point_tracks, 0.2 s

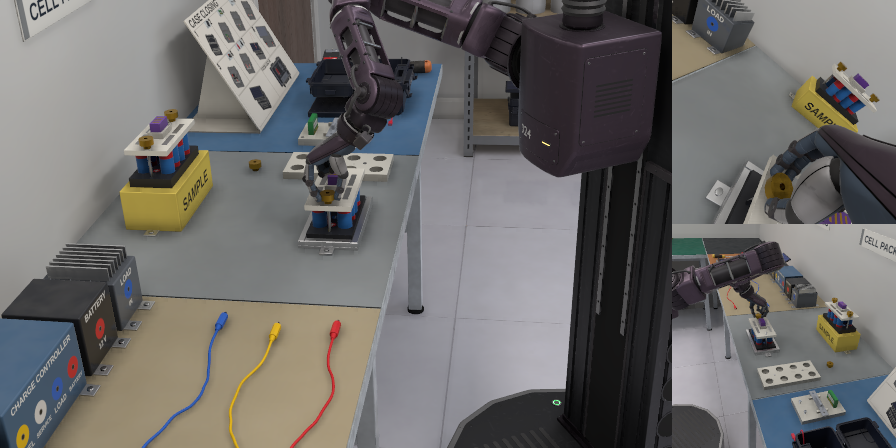R -15 -52 1582, 7 89 45, -95 -8 30, 19, tips 10 23 104, 21 53 106, 5 55 105, -9 35 47, -18 35 43. Base. Camera 1562, -5 -89 -46
0: (321.4, 128.2, 1.528)
1: (337.1, 194.0, 1.576)
2: (316.0, 192.5, 1.587)
3: (0.010, 0.023, 0.104)
4: (0.021, 0.053, 0.106)
5: (0.005, 0.055, 0.105)
6: (-0.009, 0.035, 0.047)
7: (-0.018, 0.035, 0.043)
base: (0.000, 0.000, 0.000)

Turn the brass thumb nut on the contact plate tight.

0: (321.8, 128.1, 1.527)
1: (331.0, 194.7, 1.574)
2: (322.2, 190.8, 1.590)
3: (0.016, 0.043, 0.097)
4: (0.018, 0.041, 0.101)
5: (0.005, 0.044, 0.101)
6: (-0.008, 0.035, 0.047)
